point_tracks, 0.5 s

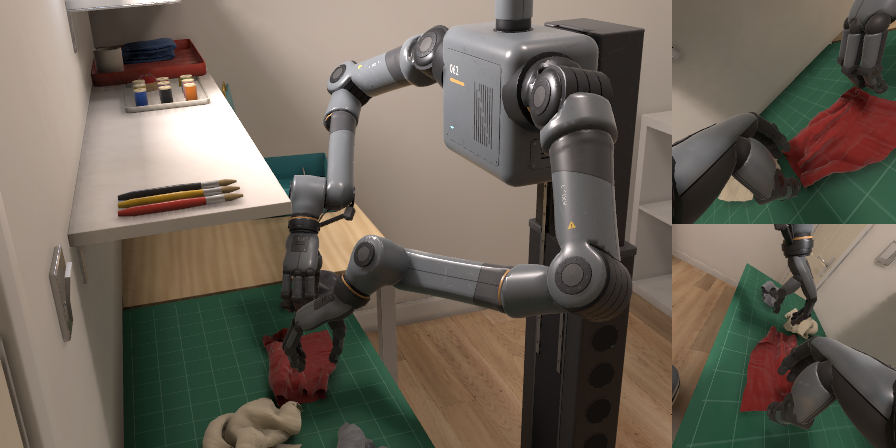R -52 155 1520, 6 93 36, -20 36 -91, 42, tips 17 18 124, 26 76 125, 6 76 125, -15 76 121. L -33 232 1333, 1 92 39, 100 -2 1, 40, tips 16 -18 124, 26 -75 125, 6 -75 125, -15 -75 121. Base. Camera 1581, -6 -92 -38
0: (304.6, 245.1, 1.477)
1: (312.8, 293.1, 1.548)
2: (305.6, 307.1, 1.492)
3: (0.017, 0.018, 0.124)
4: (0.026, 0.076, 0.125)
5: (0.006, 0.076, 0.125)
6: (-0.015, 0.076, 0.121)
10: (314.7, 294.2, 1.286)
11: (333.0, 354.1, 1.333)
12: (299.2, 354.6, 1.332)
13: (0.016, -0.018, 0.124)
14: (0.026, -0.075, 0.125)
15: (0.006, -0.075, 0.125)
16: (-0.015, -0.075, 0.121)
base: (0.000, 0.000, 0.000)

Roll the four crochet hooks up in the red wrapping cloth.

0: (310.2, 256.3, 1.475)
1: (316.4, 303.2, 1.548)
2: (313.6, 318.1, 1.491)
4: (0.026, 0.075, 0.125)
6: (-0.015, 0.075, 0.121)
10: (324.6, 301.9, 1.294)
11: (333.5, 362.3, 1.341)
12: (303.9, 359.4, 1.341)
13: (0.017, -0.023, 0.123)
14: (0.026, -0.071, 0.124)
15: (0.006, -0.072, 0.125)
16: (-0.015, -0.073, 0.121)
